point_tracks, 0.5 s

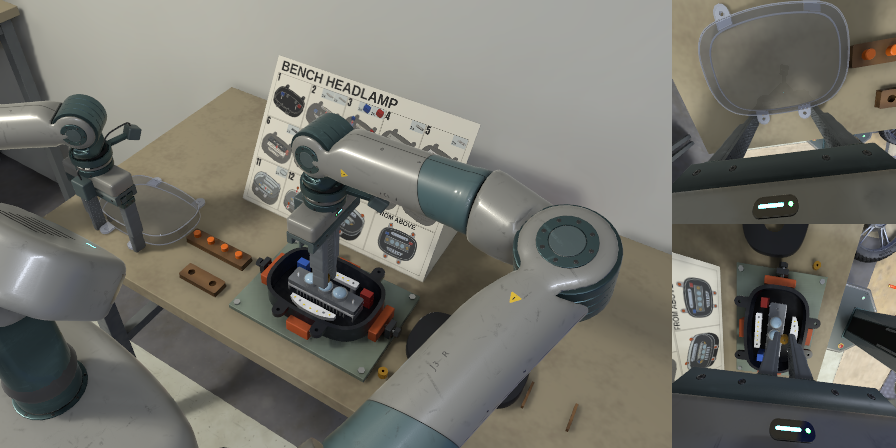R -19 83 969, -1 72 69, -54 58 -61, 14. L -422 18 1154, -1 72 70, 84 39 -38, 98. Camera 840, 2 -72 -70
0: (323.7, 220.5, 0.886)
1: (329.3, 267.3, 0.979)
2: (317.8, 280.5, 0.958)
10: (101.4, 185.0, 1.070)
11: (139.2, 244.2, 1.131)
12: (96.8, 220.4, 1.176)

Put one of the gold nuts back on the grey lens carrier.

0: (294.6, 211.2, 0.944)
1: (300.1, 258.2, 1.034)
2: (293.3, 265.5, 1.021)
10: (101.1, 185.0, 1.070)
11: (137.3, 243.0, 1.133)
12: (98.5, 221.3, 1.174)
